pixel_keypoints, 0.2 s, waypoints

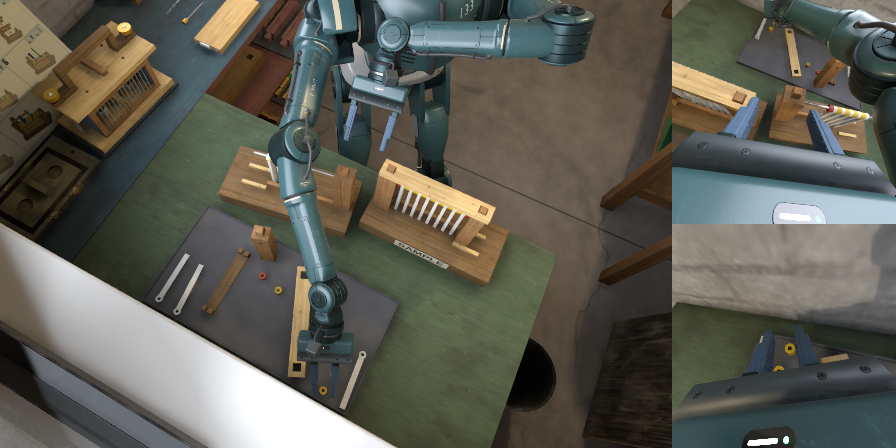R -26 343 935, -5 98 21, -100 -5 2, 28. L 62 -177 948, -26 91 34, -95 -30 9, 68. Base. Camera 1907, 1 -38 -92

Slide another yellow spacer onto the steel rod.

R489666508 L545287500509364500548382500 B500500500
